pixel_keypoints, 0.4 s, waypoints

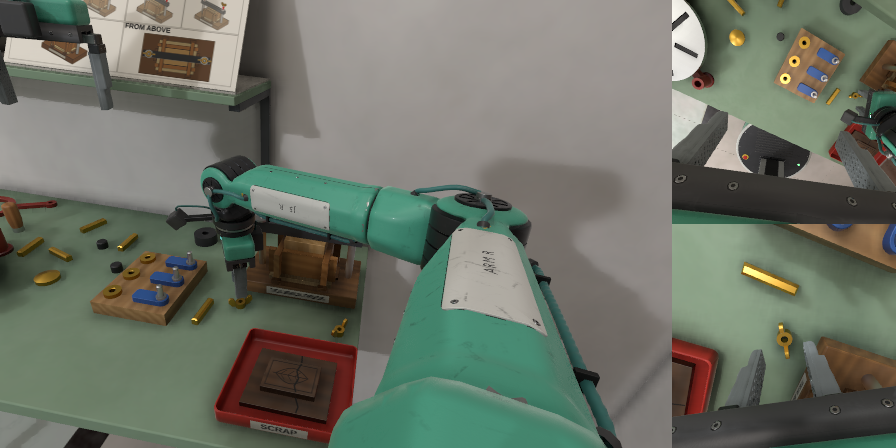R -183 112 660, -8 86 50, -37 -49 79, 40. L -388 -176 486, -10 86 50, 98 0 19, 110. Camera 503, 10 -86 -50

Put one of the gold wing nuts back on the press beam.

R401537535406628533402597530 L194158500
